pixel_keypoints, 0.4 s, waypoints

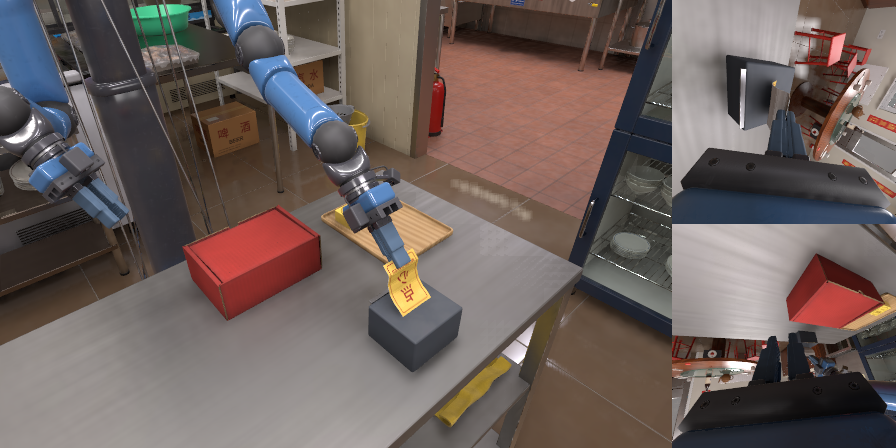R -373 -15 756, 64 72 28, 29 -56 77, 15. L 105 59 748, 48 88 -4, 43 -28 -86, 0. Base. Camera 635, -3 -82 -58

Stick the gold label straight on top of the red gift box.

R243437501300516514310498514 L498419503536508500531513494 B500500500
